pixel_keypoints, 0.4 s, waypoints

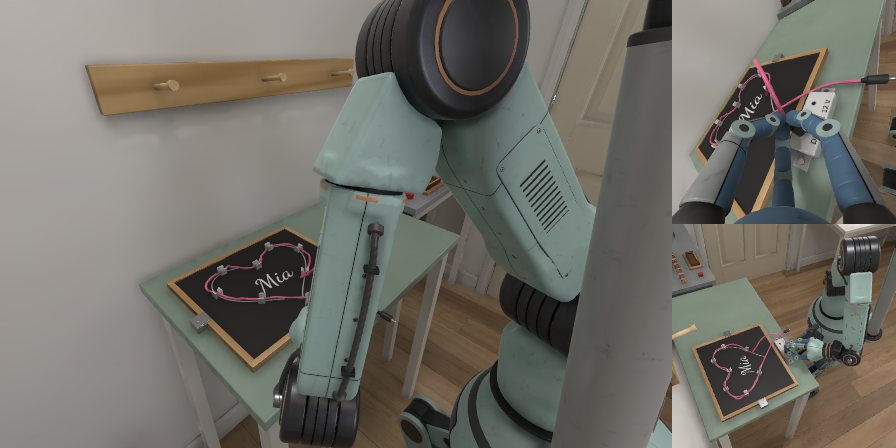R -26 149 582, -3 -16 99, 41 90 16, 0, tips 0 -6 148, 8 6 148, -7 2 148. Base. Camera 1271, 3 -87 -50

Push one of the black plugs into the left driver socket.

R484678516478607507491649518t500528481i468480472m532484472 B500500500
